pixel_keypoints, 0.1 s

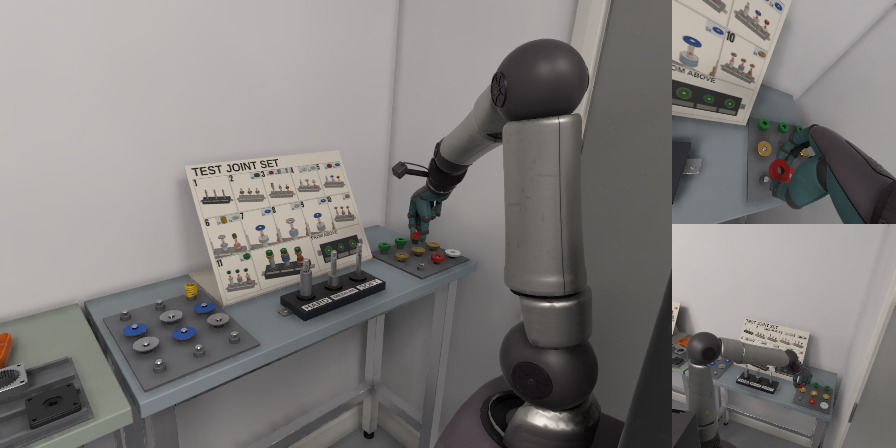R 198 21 1018, -3 95 32, -14 -32 94, 27, tips 15 26 124, 23 68 126, 6 67 125, -10 41 58, -21 39 53. Base. Camera 428, 3 -95 -32

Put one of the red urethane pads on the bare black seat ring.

R569417462568498470562490456t501510498i499495499m500495499r500501498l500501499
